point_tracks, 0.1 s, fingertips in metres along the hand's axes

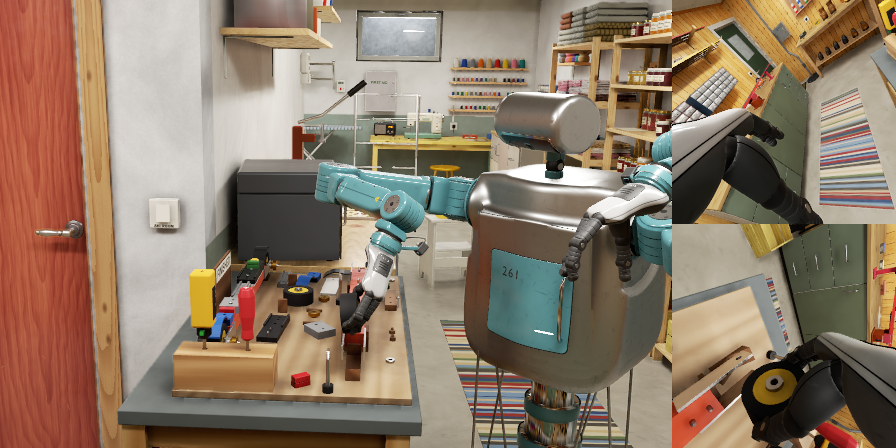R 33 174 1415, -54 69 49, -6 54 -84, 75, tips 15 3 125, 23 94 127, 6 91 125. L 378 69 1022, -17 98 13, 87 9 48, 96, tips 15 12 123, 21 -106 124, 4 -106 125. Base. Camera 1495, 1 -98 -21
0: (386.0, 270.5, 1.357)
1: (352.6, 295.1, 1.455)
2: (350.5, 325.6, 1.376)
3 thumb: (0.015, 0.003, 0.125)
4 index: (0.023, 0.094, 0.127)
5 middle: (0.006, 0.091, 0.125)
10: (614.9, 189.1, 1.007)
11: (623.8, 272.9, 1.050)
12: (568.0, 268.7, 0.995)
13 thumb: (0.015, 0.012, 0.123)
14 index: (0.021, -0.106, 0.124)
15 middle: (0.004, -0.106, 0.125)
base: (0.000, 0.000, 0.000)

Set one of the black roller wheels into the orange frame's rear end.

0: (394.2, 278.2, 1.355)
1: (355.2, 300.0, 1.445)
2: (354.2, 327.4, 1.381)
3 thumb: (0.015, 0.029, 0.123)
4 index: (0.023, 0.089, 0.128)
5 middle: (0.006, 0.076, 0.123)
10: (614.9, 189.1, 1.007)
11: (623.7, 272.9, 1.051)
12: (568.0, 268.6, 0.995)
